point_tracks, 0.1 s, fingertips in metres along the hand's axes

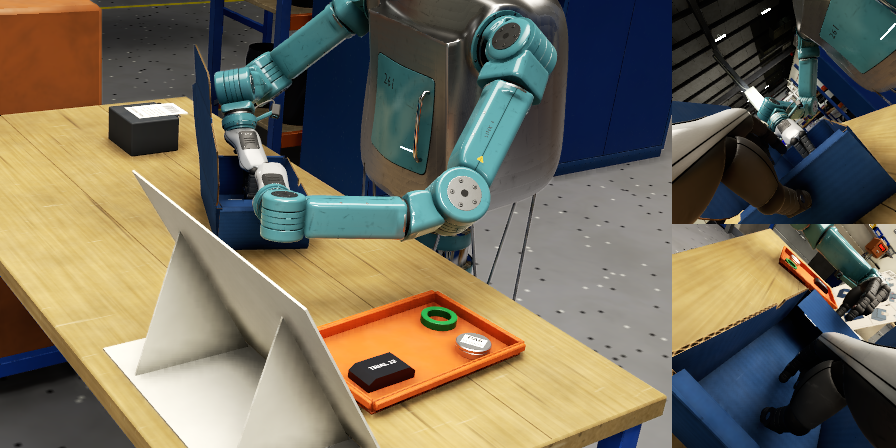R -158 -40 1929, -9 91 41, 34 41 -84, 24, tips 15 20 124, 15 73 125, 6 44 74. L -119 -36 1756, -22 38 90, 10 93 -36, 36, tips 15 -12 124, 15 -82 125, 6 -43 74. Base. Camera 765, 9 -91 -40
0: (254.7, 141.7, 1.880)
1: (248.0, 197.1, 1.948)
2: (254.4, 206.2, 1.911)
3 thumb: (0.015, 0.020, 0.124)
4 index: (0.015, 0.073, 0.125)
5 middle: (0.006, 0.044, 0.074)
10: (277.6, 172.8, 1.648)
11: (266.7, 217.2, 1.746)
12: (264.2, 187.2, 1.766)
13 thumb: (0.015, -0.012, 0.124)
14 index: (0.015, -0.082, 0.125)
15 middle: (0.006, -0.043, 0.074)
base: (0.000, 0.000, 0.000)

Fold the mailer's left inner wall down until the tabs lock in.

0: (254.2, 147.2, 1.883)
1: (247.0, 200.8, 1.955)
2: (254.0, 211.7, 1.914)
3 thumb: (0.016, 0.019, 0.124)
4 index: (0.014, 0.083, 0.126)
10: (276.1, 172.5, 1.652)
11: (265.4, 216.5, 1.750)
12: (262.8, 186.7, 1.770)
13 thumb: (0.015, -0.011, 0.125)
